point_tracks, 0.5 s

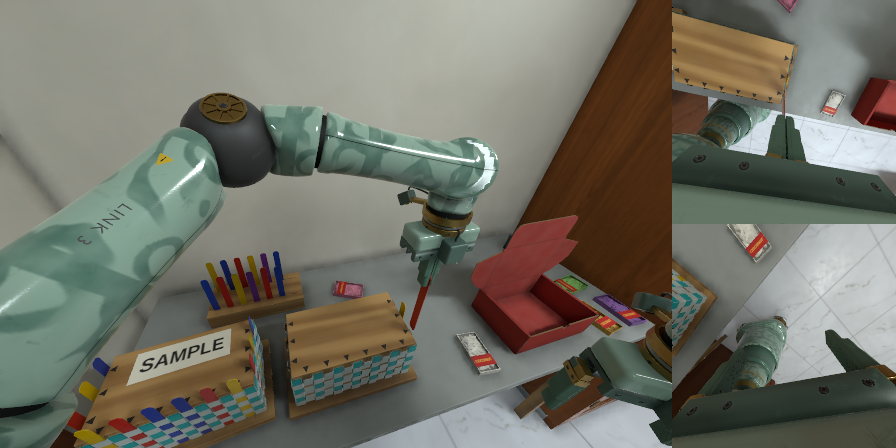R 357 251 296, 0 84 55, 95 16 -25, 110. L 169 102 423, 0 84 55, 97 -14 21, 0. Base. Camera 1410, 0 -84 -55
0: (682.5, 369.4, 0.230)
1: (546.9, 395.4, 0.312)
2: (670.8, 432.5, 0.280)
10: (441.3, 224.2, 0.357)
11: (429.3, 276.1, 0.425)
12: (419.9, 278.2, 0.421)
base: (0.000, 0.000, 0.000)

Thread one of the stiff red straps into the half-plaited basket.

0: (682.2, 369.3, 0.231)
1: (546.7, 395.4, 0.312)
2: (670.6, 432.4, 0.280)
10: (438.4, 227.9, 0.365)
11: (427.2, 278.3, 0.433)
12: (417.9, 280.3, 0.428)
